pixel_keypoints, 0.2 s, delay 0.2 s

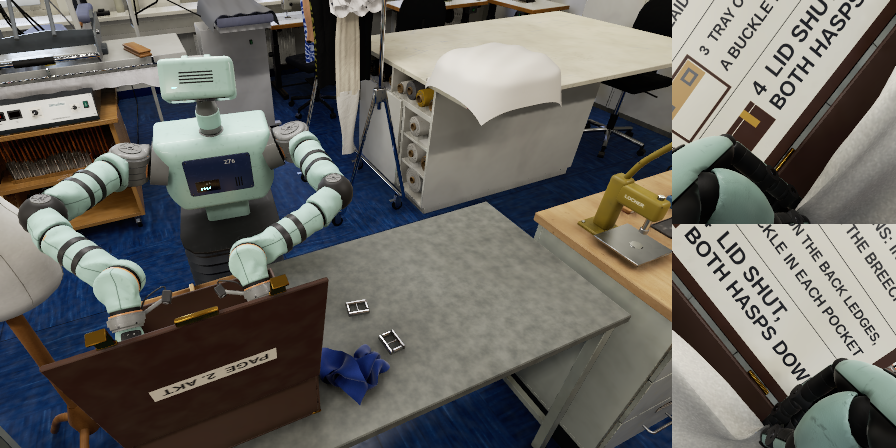R -361 308 820, 1 90 44, 40 40 -83, 0, tips 16 37 103, 19 47 106, 6 39 103. L -133 268 910, 17 86 48, -37 -40 84, 0, tips 12 -30 105, 18 -41 105, 4 -40 105. Base. Camera 935, -2 -80 -61

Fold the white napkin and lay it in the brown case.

R305686508316756502316767501t502531480i497473485m498493496 L425642507439703501441712501t506462478i497524485m501512493
